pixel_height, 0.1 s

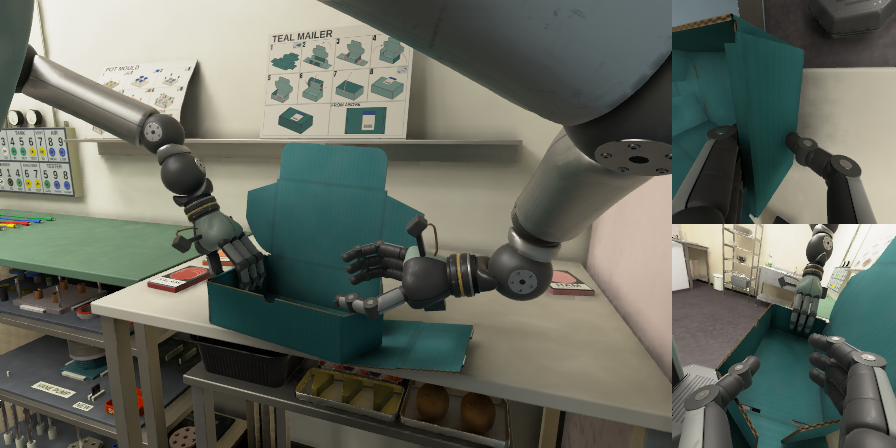R 23 215 564, -92 20 32, 25 -34 91, 56, tips 0 -37 145, 23 36 146, 0 36 146, -23 37 147. L -170 269 686, 46 88 -15, -78 47 40, 4, tips 0 10 141, 23 -13 145, 0 -12 146, -23 -12 146. Base. Camera 315, 0 21 98, 100 0 0

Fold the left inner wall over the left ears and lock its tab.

R332283099514488480508t500495500i500504500m500504500r500503500 L242286047500500499496t500484493i500510496m500511495r500514494 B500500500
